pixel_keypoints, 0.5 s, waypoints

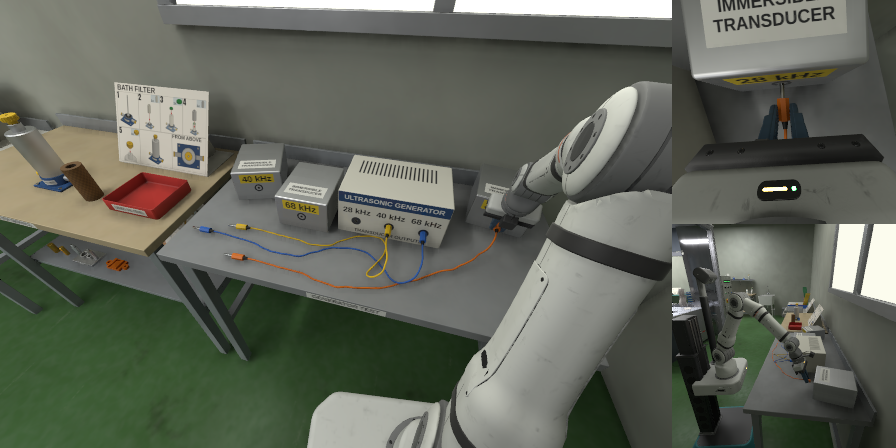R 456 5 750, 19 41 89, 89 31 -33, 15. Base. Camera 576, 0 -73 -69

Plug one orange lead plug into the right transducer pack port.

R677464524657491518665495524 B500500500
